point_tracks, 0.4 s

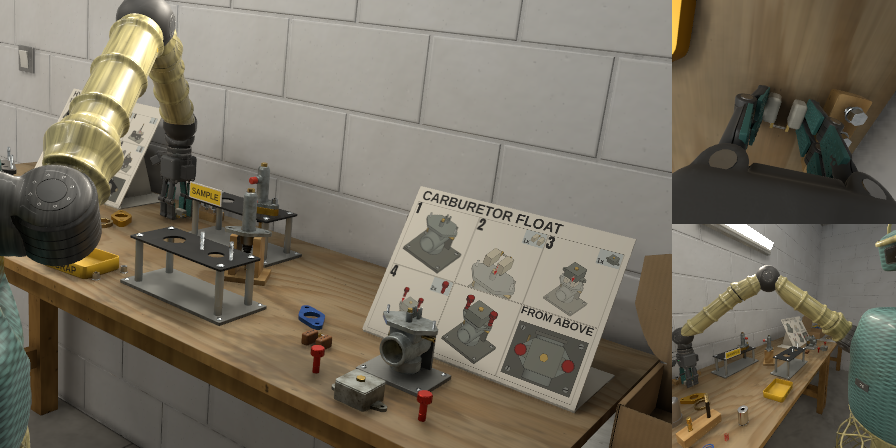R -424 -38 2112, -9 96 28, 65 -15 74, 48. Base. Camera 595, 9 -96 -27
0: (177.7, 164.9, 2.079)
1: (165.7, 210.6, 2.086)
2: (186.0, 207.1, 2.137)
base: (0.000, 0.000, 0.000)

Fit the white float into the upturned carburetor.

0: (178.2, 151.6, 2.069)
1: (166.6, 197.5, 2.077)
2: (185.8, 194.4, 2.126)
